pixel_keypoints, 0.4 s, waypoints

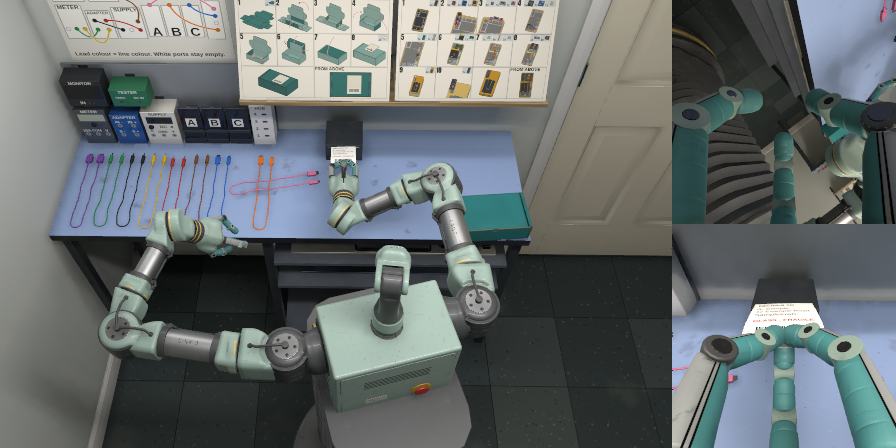R 23 -178 1924, 1 -68 73, 87 36 33, 0, tips 0 -7 146, 6 3 146, -8 4 147. L -274 46 1747, 52 17 84, -15 -94 29, 40, tips 0 28 147, 24 -14 147, -24 -14 146. Base. Camera 2421, -1 -57 -82

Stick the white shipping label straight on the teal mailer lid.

R518493466507451466515455469t500507496i490495494m511493493 L368513500398506501400542500t500500500i500500500m500500500 B500500500
